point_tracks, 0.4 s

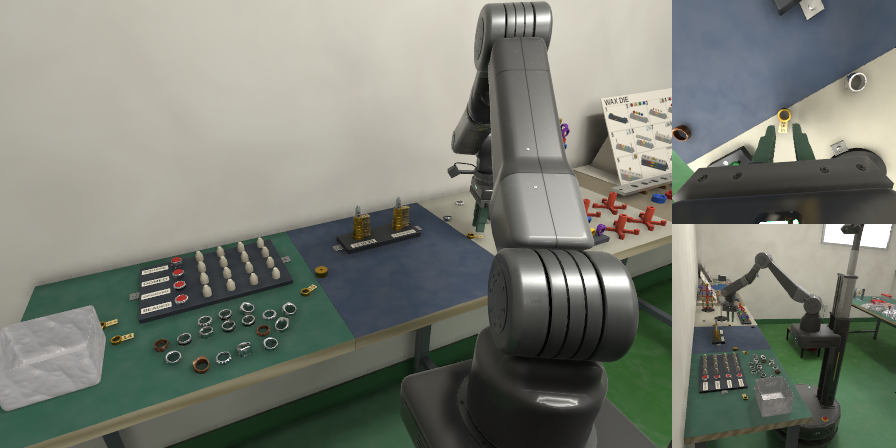R 381 2 1084, -2 90 44, 5 -44 90, 24. Base. Camera 1358, -3 -88 -47
0: (485.7, 181.4, 1.032)
1: (479.8, 227.5, 1.065)
2: (475.5, 220.3, 1.104)
base: (0.000, 0.000, 0.000)

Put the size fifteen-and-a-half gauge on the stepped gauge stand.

0: (490.0, 186.7, 1.028)
1: (480.1, 231.8, 1.067)
2: (479.0, 224.1, 1.105)
